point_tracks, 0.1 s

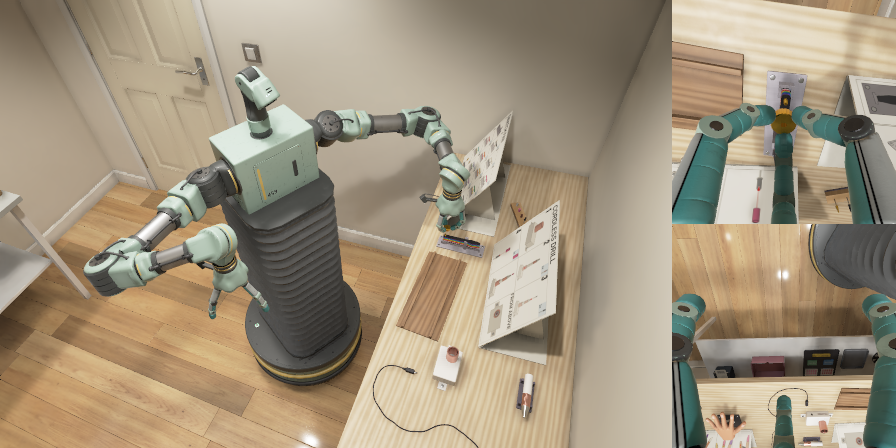R -264 204 1256, 8 68 73, 81 -47 35, 142, tips 0 -82 147, 71 41 147, -71 41 147. L 389 7 1607, 8 68 73, -24 -70 68, 20, tips 0 17 146, 15 -9 147, -16 -10 147. Base. Camera 2101, -8 -68 -73
0: (227.9, 271.1, 1.169)
1: (212.0, 313.5, 1.228)
2: (264.2, 282.1, 1.285)
3: (0.000, -0.082, 0.147)
4: (0.071, 0.041, 0.147)
5: (-0.071, 0.041, 0.147)
10: (449.7, 200.4, 1.520)
11: (443.9, 220.9, 1.621)
12: (448.4, 228.9, 1.594)
13: (0.000, 0.017, 0.146)
14: (0.015, -0.009, 0.147)
15: (-0.016, -0.010, 0.147)
base: (0.000, 0.000, 0.000)

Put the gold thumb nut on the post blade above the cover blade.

0: (227.9, 270.9, 1.169)
1: (211.9, 313.3, 1.228)
2: (264.2, 282.0, 1.285)
10: (449.5, 200.8, 1.521)
11: (444.5, 222.8, 1.617)
12: (447.3, 227.7, 1.601)
13: (0.000, 0.010, 0.144)
14: (0.008, -0.003, 0.143)
15: (-0.010, -0.006, 0.144)
